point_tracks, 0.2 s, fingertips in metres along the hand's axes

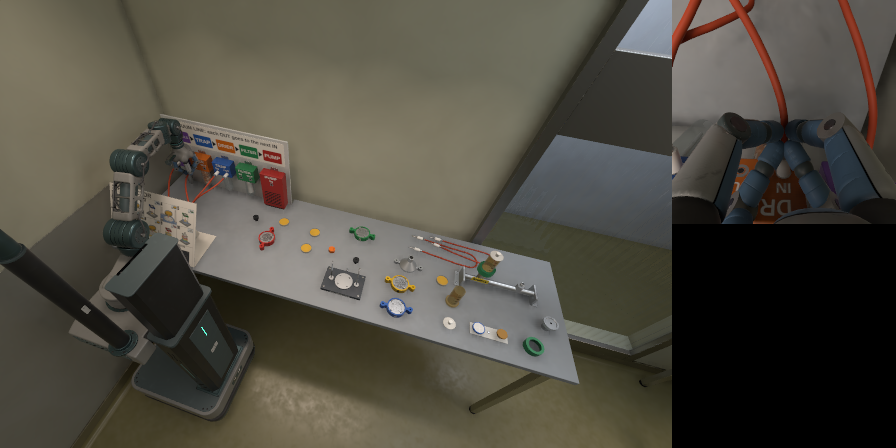R -748 -271 1531, -5 60 80, -53 -69 49, 6, tips 0 -14 157, 15 0 158, 0 11 153, -11 0 154. Base. Camera 1183, 6 -66 -75
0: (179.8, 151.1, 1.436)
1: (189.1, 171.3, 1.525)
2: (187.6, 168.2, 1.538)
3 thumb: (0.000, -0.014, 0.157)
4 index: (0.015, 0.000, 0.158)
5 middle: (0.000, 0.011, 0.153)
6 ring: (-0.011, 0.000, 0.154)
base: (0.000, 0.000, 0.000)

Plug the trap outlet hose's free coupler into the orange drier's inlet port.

0: (179.0, 150.5, 1.427)
1: (189.3, 173.0, 1.508)
2: (185.7, 165.4, 1.539)
3 thumb: (0.000, -0.033, 0.158)
4 index: (0.032, 0.000, 0.158)
5 middle: (0.000, 0.033, 0.157)
6 ring: (-0.033, 0.000, 0.158)
